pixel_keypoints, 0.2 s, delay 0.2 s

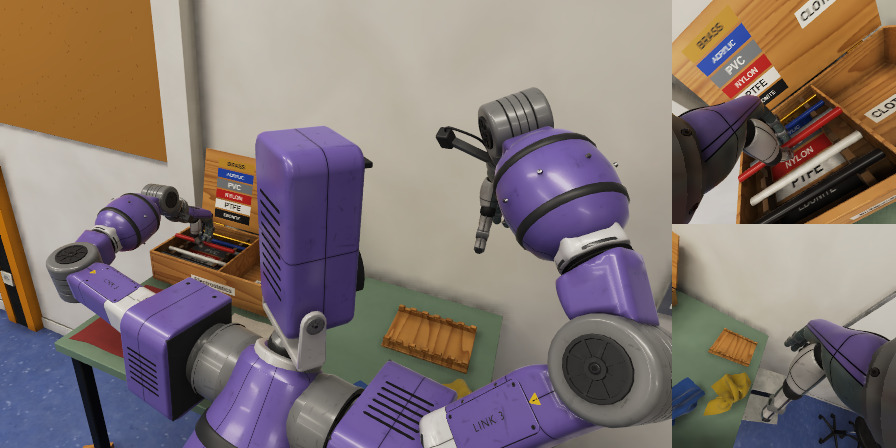R 244 11 733, -7 89 45, 54 -35 77, 96, tips 15 -12 123, 21 106 124, 4 106 125, -13 107 122. L -377 51 1335, -1 83 56, -45 49 -74, 7, tips 15 -36 125, 21 -58 126, 4 -58 125, -13 -57 122. Base. Camera 787, 6 -89 -46

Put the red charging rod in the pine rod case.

R671401500 L362478504366533506370527502t499489497i499506498m500503499r500502499 B500500500
